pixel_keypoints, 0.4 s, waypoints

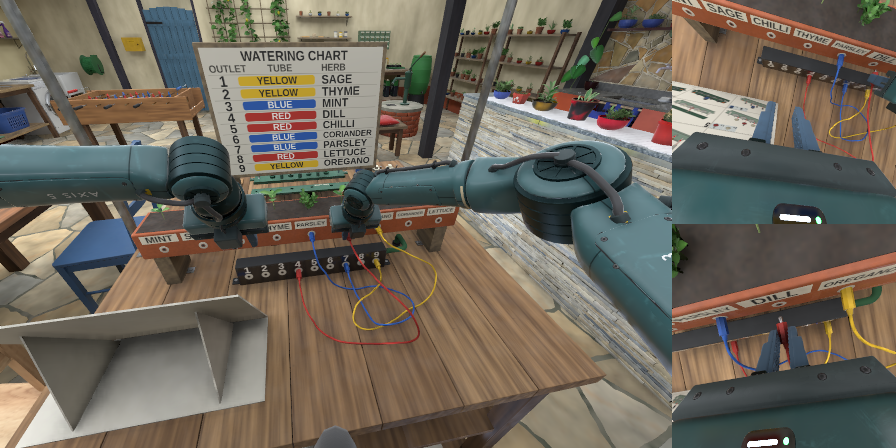R 34 27 691, -9 44 89, 98 -10 15, 13. L -170 31 484, -9 43 90, 98 -10 14, 25. Base. Head 0 35. Camera 579, 0 -82 -58

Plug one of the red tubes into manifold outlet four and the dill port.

R517486524507518523515517519 L388477498420521498395525499 B500500500 E495498
